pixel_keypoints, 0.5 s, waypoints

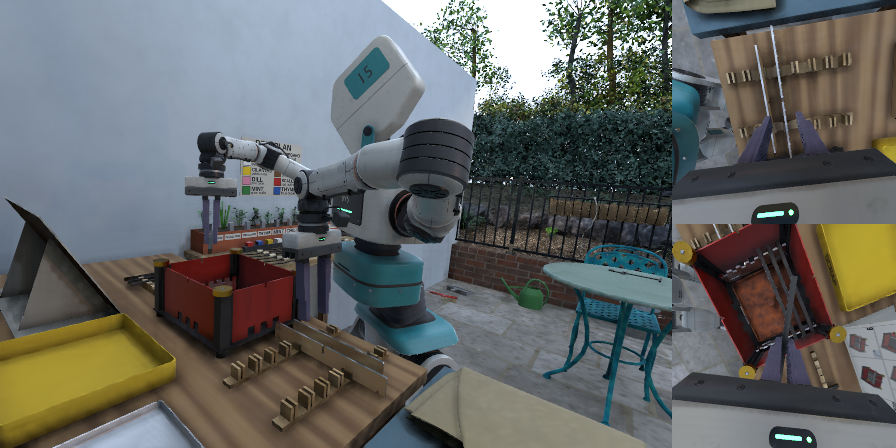R -338 42 891, -2 100 1, -94 -2 -34, 10. L -45 180 685, 0 100 8, -64 6 -76, 45. Base. Camera 387, 7 -99 -14

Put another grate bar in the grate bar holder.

R360451578359512570352511586 L477542500 B500500500
